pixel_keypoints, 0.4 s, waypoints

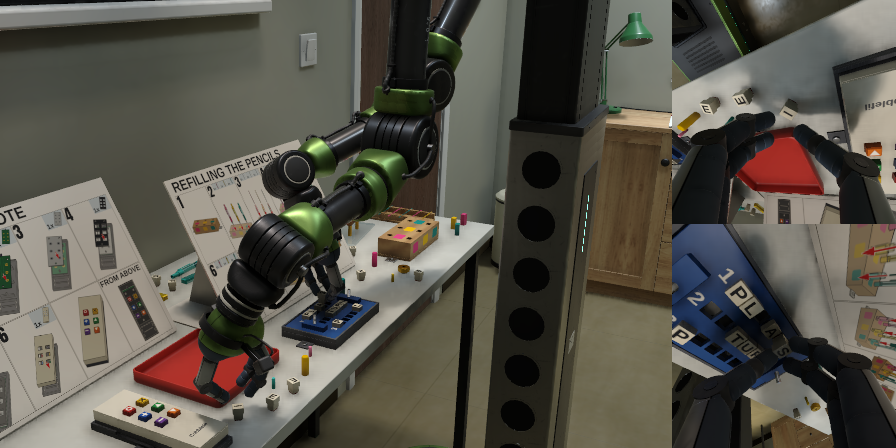R -20 122 1390, 9 78 62, -59 -46 66, 7, tips 0 -15 145, 12 13 146, -12 5 146. L -143 233 1064, -4 79 62, -82 33 -47, 18, tips 0 18 146, 12 -17 147, -12 -17 147. Base. Camera 604, 1 -95 -31

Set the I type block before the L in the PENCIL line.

R481529502492607503485598500t500503499i500496499m500500500 L396668502386765501412746503t500501501i500500500m500500500 B500500500
